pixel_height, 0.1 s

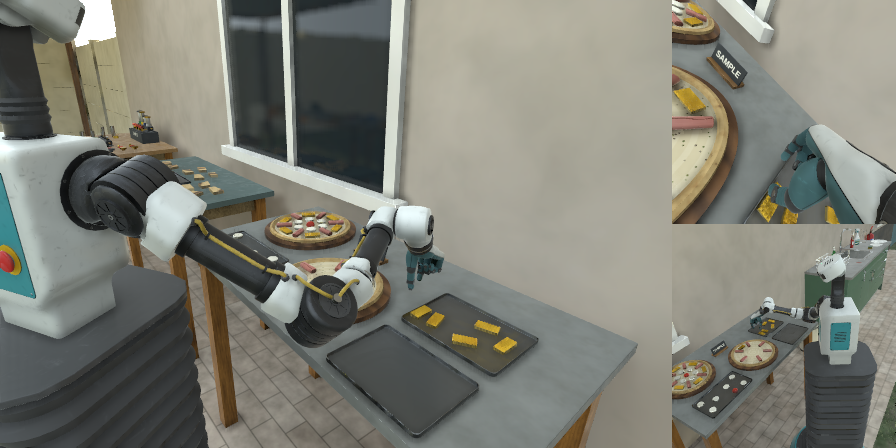R 205 503 904, -6 100 4, 56 0 83, 23, tips 15 20 124, 15 73 126, 6 43 74, -10 40 66, -22 39 60. Base. Camera 585, 0 36 93, 100 0 0

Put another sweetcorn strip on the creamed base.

R431288083502492502501t500500500i500500500m500500500r500500500l500500500 B500500500
